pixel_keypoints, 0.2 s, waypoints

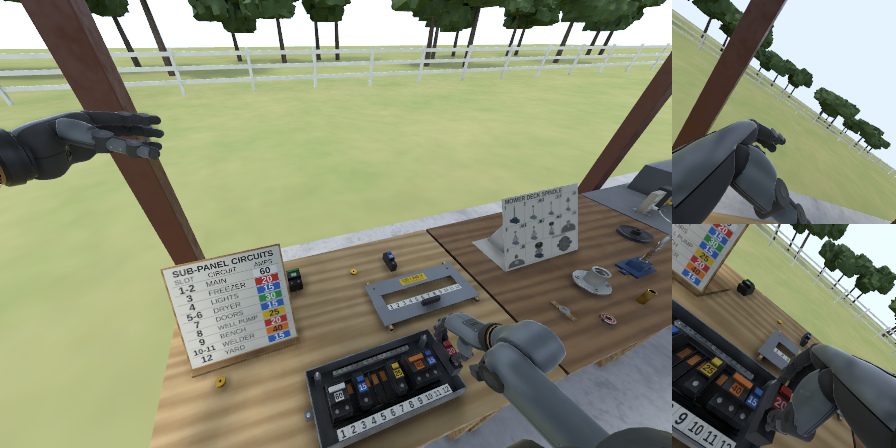R 281 306 603, 0 79 61, -31 -58 75, 34, tips 17 21 123, 26 71 125, 6 71 124, -14 43 56. L -292 -135 381, 85 -7 53, 47 58 -67, 96, tips 17 13 122, 29 -106 123, 6 -107 125, -18 -107 121. Base. Camera 766, 0 -79 -61

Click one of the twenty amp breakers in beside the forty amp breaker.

R602649497595699507585676488t504532490i499483496m500485495r500500500 L202355500 B500500500
